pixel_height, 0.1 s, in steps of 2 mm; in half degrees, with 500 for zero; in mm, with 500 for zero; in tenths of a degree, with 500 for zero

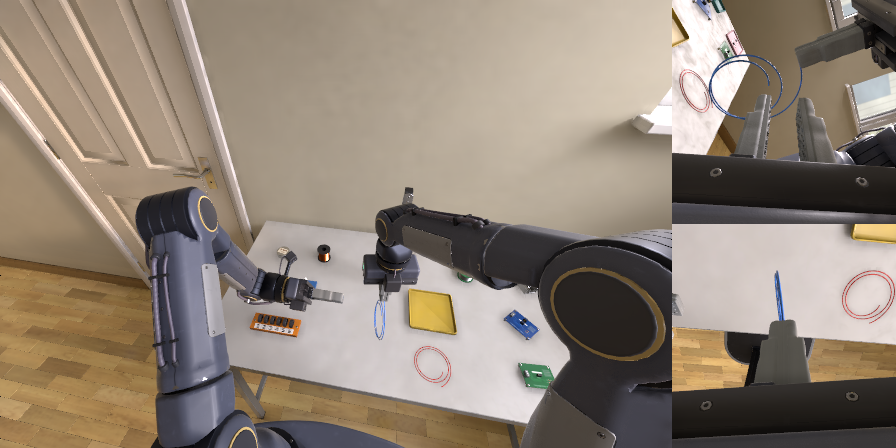R 114 545 357, 0 100 0, 100 0 0, 0. L 6 577 369, 98 0 -18, -8 -90 -43, 20. Base. Camera 1589, 0 67 74, 100 0 0

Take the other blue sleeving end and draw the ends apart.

R385289529500516500501 L343299504500500500500 B500500500
